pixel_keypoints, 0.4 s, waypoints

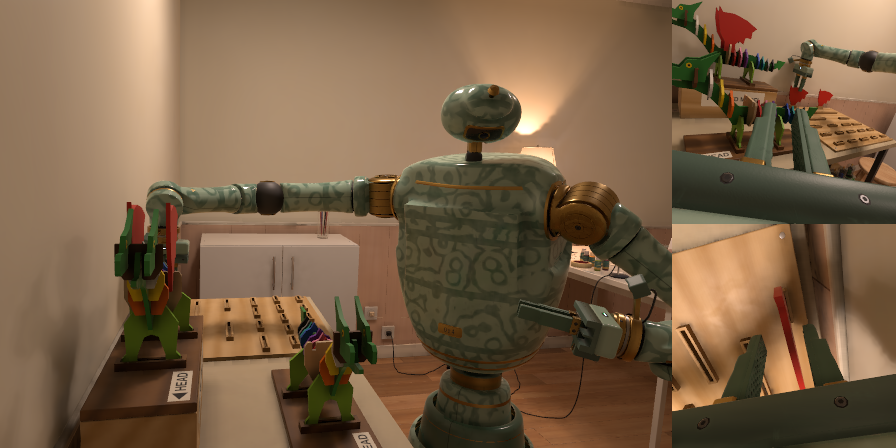R -398 156 1125, -8 99 11, -97 -5 -24, 36. L 296 134 768, -94 -23 27, 30 -11 95, 17. Base. Camera 428, 4 -99 -12

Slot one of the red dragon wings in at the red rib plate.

R328531502338609502313608501 L772660500 B500500500
